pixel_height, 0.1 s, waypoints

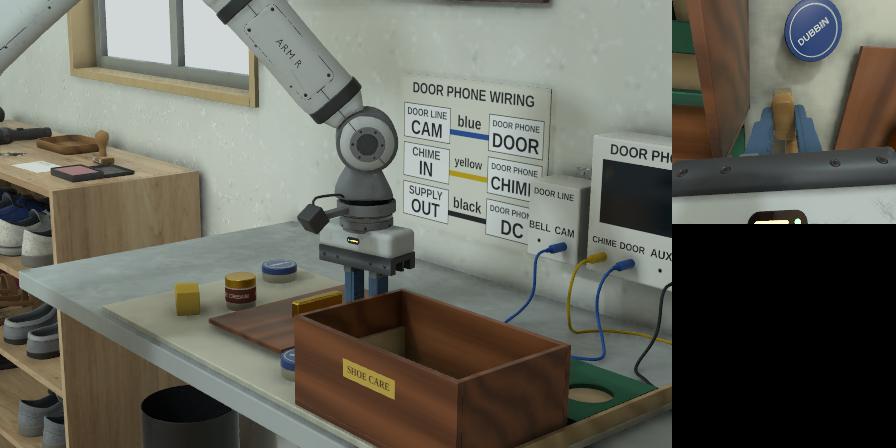R 36 417 1217, 1 100 0, -75 0 66, 21. Base. Camera 479, 0 24 97, 100 0 0

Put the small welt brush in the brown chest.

R366301089500498501479 B500500500
